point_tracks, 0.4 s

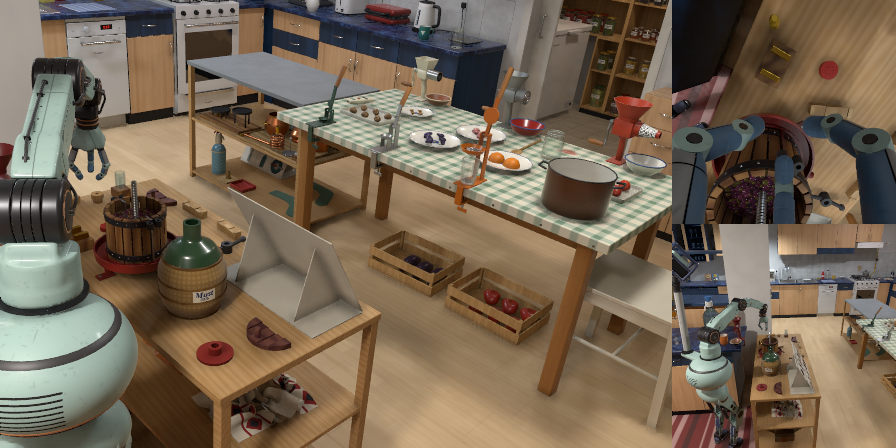R -710 -148 1901, -16 83 53, 72 -27 64, 39, tips 0 -28 147, 24 14 147, -24 14 147. Base. Camera 1021, 8 -89 -44
0: (87.0, 134.2, 1.837)
1: (78.8, 174.1, 1.882)
2: (98.6, 169.5, 1.920)
3: (0.000, -0.028, 0.147)
4: (0.024, 0.014, 0.147)
5: (-0.024, 0.014, 0.147)
base: (0.000, 0.000, 0.000)

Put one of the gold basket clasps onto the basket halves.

0: (85.9, 138.9, 1.843)
1: (80.6, 177.5, 1.895)
2: (95.0, 175.3, 1.917)
3: (0.000, -0.020, 0.145)
4: (0.016, 0.010, 0.144)
5: (-0.017, 0.010, 0.144)
